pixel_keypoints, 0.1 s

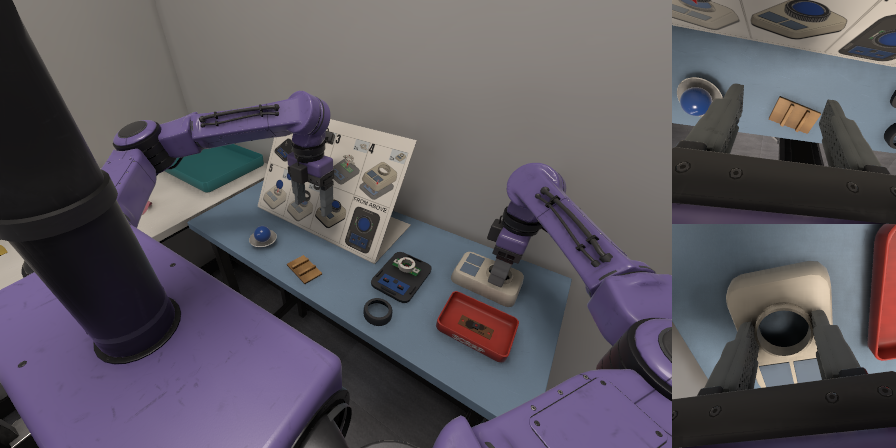R 355 102 682, 2 79 61, -61 49 -62, 51. L -54 -48 748, 2 79 61, 79 36 -50, 72. Base. Camera 1348, -2 -79 -61

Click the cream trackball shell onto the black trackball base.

R681503501666557495658581506 L473399500491478500462459500 B500500500
